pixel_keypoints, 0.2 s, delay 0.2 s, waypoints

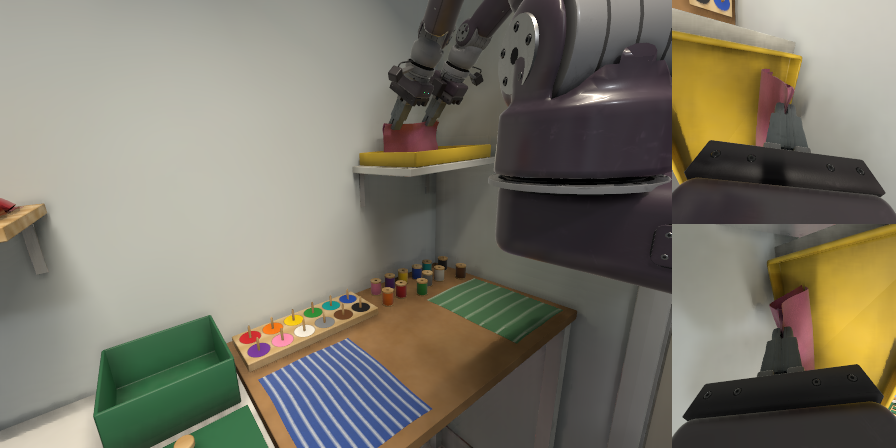R 268 -297 890, -27 68 68, 50 70 -51, 3. L 157 -265 818, -27 69 67, -49 -70 52, 3. Base. Camera 1246, -7 -97 -25

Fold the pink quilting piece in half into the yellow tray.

R620292485594349489601359484 L585291482561355486567364480 B500500500
